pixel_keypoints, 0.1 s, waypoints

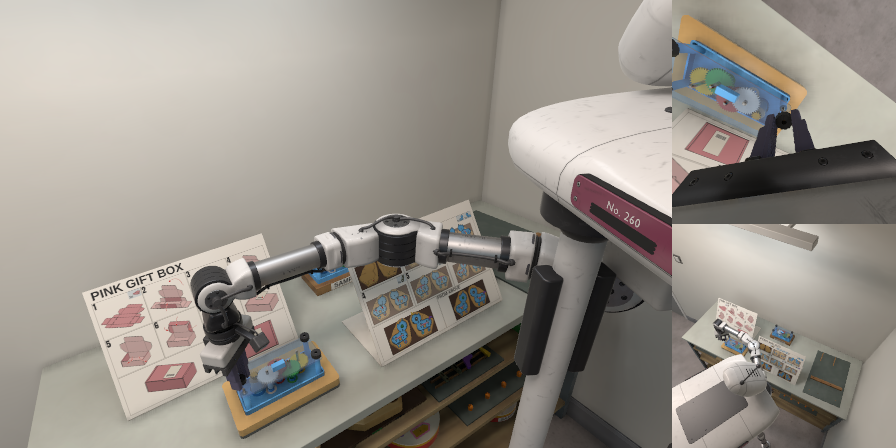R -193 310 752, 9 88 46, -28 47 -84, 21. Base. Camera 730, -9 -88 -46

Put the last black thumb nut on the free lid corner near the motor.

R391668512407727499402739523 B500500500
